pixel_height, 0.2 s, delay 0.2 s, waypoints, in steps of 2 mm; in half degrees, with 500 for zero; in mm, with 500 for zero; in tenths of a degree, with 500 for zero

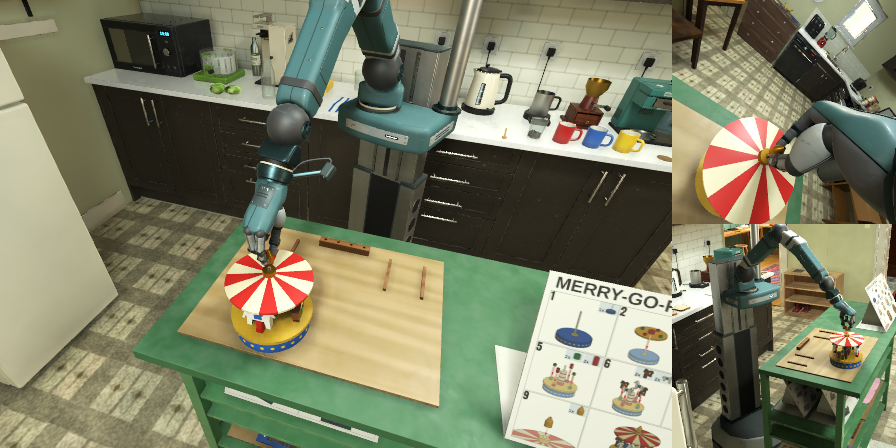R -104 441 482, 0 100 0, -42 0 -91, 5, tips 15 31 124, 16 58 126, 7 45 62. Base. Camera 1543, 3 60 80, 100 -5 0

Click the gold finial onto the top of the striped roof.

R267255550500501499495t501515496i503487495m500500500 B501500500
